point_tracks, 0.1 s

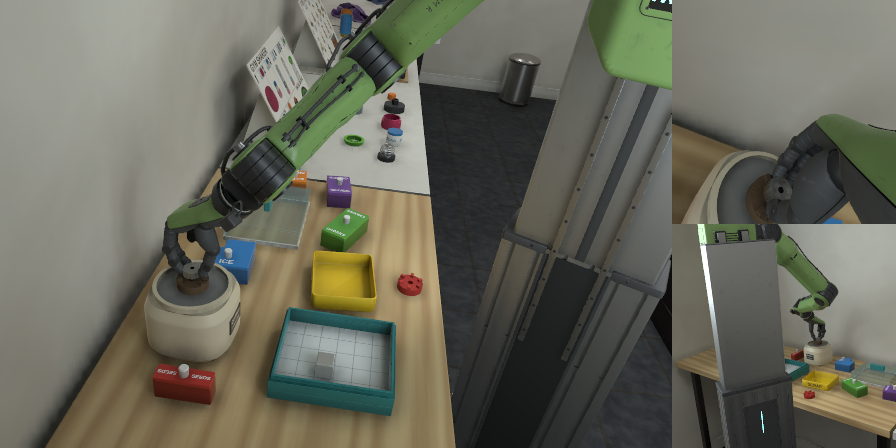R -224 66 860, -12 83 55, -93 -29 23, 20, tips 16 30 124, 24 65 125, 6 64 125, -10 43 56. Base. Camera 683, 10 -84 -54
0: (189.9, 200.4, 0.794)
1: (203.1, 269.3, 0.856)
2: (181.1, 261.5, 0.865)
3: (0.016, 0.030, 0.124)
4: (0.024, 0.065, 0.125)
5: (0.006, 0.064, 0.125)
6: (-0.010, 0.043, 0.056)
base: (0.000, 0.000, 0.000)

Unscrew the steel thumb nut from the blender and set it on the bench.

0: (189.6, 201.0, 0.793)
1: (198.5, 267.5, 0.859)
2: (183.7, 263.7, 0.861)
3: (0.013, 0.057, 0.112)
4: (0.021, 0.050, 0.120)
5: (0.006, 0.053, 0.120)
6: (-0.010, 0.042, 0.056)
